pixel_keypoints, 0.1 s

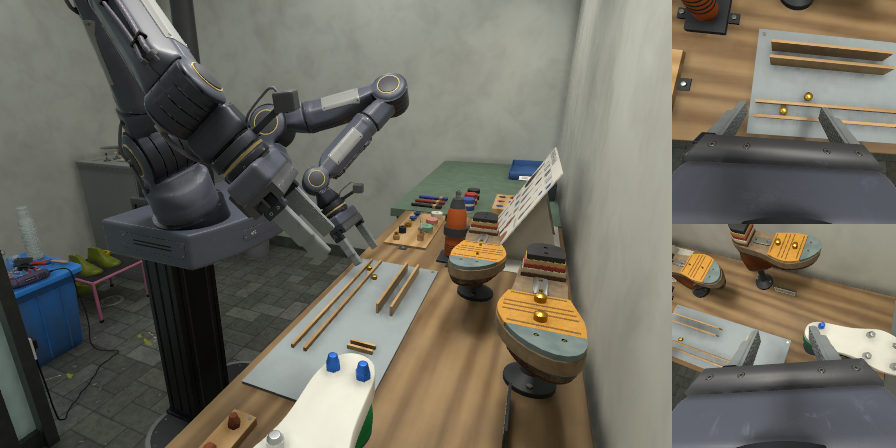R -19 15 510, 68 70 21, -5 33 -94, 70. L 75 72 1051, 58 82 1, -43 31 -85, 105. Base. Camera 1249, -2 -94 -33

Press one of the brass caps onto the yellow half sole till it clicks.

R415413500 L503488500524554517535535485 B500500500
